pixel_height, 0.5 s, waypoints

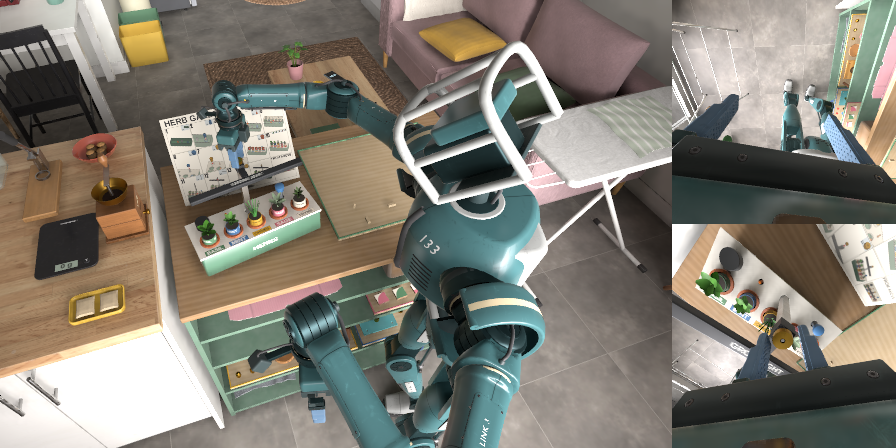R -296 866 1027, -2 100 1, 16 -1 99, 36. L -44 778 330, 0 100 0, -7 0 100, 110. Base. Camera 1174, -1 75 67, 100 2 0

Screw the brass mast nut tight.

R236158308503382498500 L316381397 B500500500
